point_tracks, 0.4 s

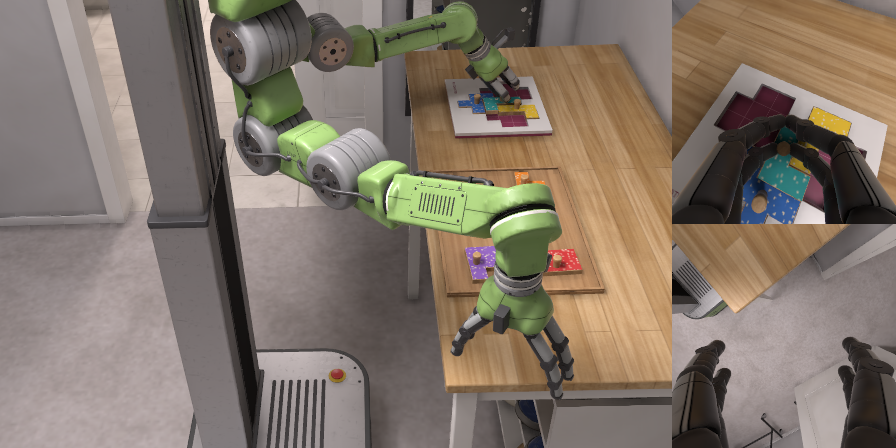R 242 187 1109, 8 77 63, 82 31 -48, 126, tips 18 -74 147, 18 74 147, -18 74 147, -18 -74 147. L 406 -318 1908, 56 47 68, 40 56 -72, 0, tips 18 8 146, 18 -5 146, -18 -13 146, -18 13 146. Base. Camera 1923, -4 -78 -63
0: (515.2, 296.8, 1.033)
1: (462.7, 338.9, 1.145)
2: (560.7, 380.0, 1.074)
3: (0.018, -0.074, 0.147)
4: (0.018, 0.074, 0.147)
5: (-0.018, 0.074, 0.147)
6: (-0.018, -0.074, 0.147)
10: (483.9, 58.3, 1.827)
11: (508.5, 90.8, 1.901)
12: (503.8, 87.1, 1.915)
13: (0.018, 0.008, 0.146)
14: (0.018, -0.005, 0.146)
15: (-0.018, -0.013, 0.146)
16: (-0.018, 0.013, 0.146)
base: (0.000, 0.000, 0.000)

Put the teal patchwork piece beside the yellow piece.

0: (515.1, 297.1, 1.033)
1: (462.6, 339.1, 1.144)
2: (560.7, 380.2, 1.074)
10: (483.9, 60.3, 1.830)
11: (508.4, 92.7, 1.904)
12: (503.7, 88.9, 1.918)
13: (0.018, 0.006, 0.145)
14: (0.018, -0.002, 0.145)
15: (-0.018, -0.009, 0.144)
16: (-0.018, 0.009, 0.144)
